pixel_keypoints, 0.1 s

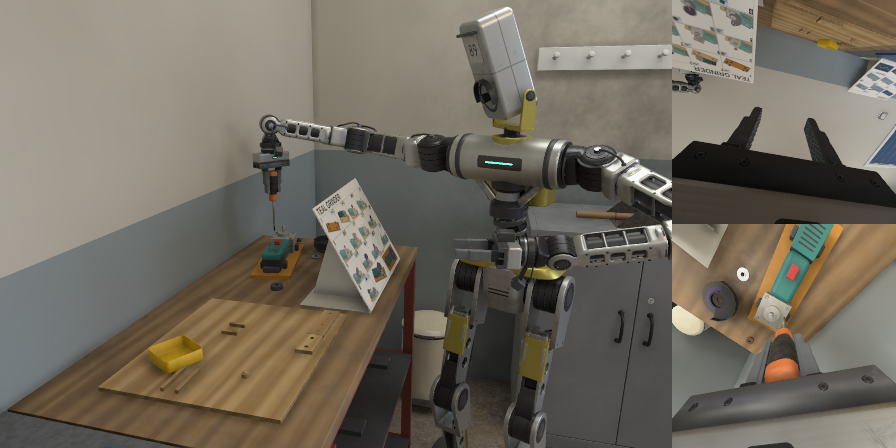R -208 -115 1747, 2 96 26, -80 17 -57, 29. L 270 54 1163, -99 -4 16, -16 27 -95, 60. Base. Camera 584, -1 -96 -27

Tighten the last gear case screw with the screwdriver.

R433393494439446495433449492 L678539500623544500621527500 B500500500
